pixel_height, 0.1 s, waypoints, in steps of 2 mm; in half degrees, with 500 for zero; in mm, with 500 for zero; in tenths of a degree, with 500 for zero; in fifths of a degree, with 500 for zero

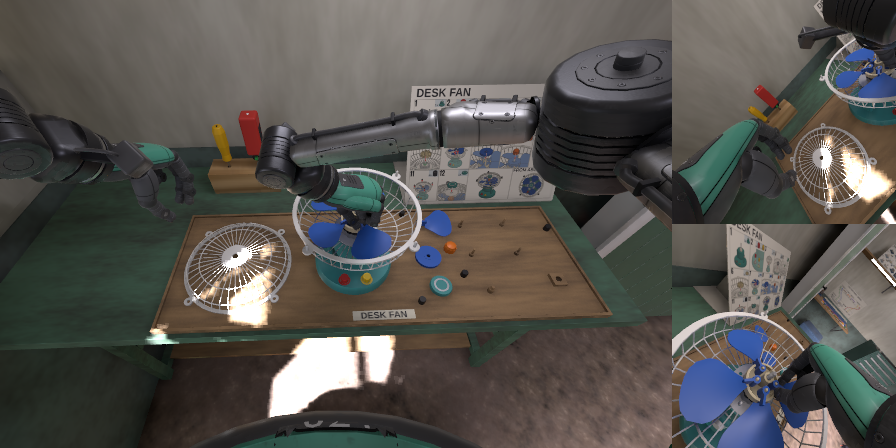R 47 417 356, 14 99 0, 95 -13 29, 0, tips 14 38 125, 16 55 126, 7 45 64, -10 43 57, -22 41 52. L -253 338 322, 0 100 0, -22 0 -98, 23, tips 15 -28 124, 24 -66 125, 7 -65 126, -10 -40 66, -21 -39 60. Base. Head 0 49. Camera 1428, 0 77 64, 100 0 0

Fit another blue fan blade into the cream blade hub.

R360221505500500500501t500496500i500505499m500500500r500500500l500501499 L175205545500499500499t500500500m500500500r500499500l500500499 B500500500 E501497
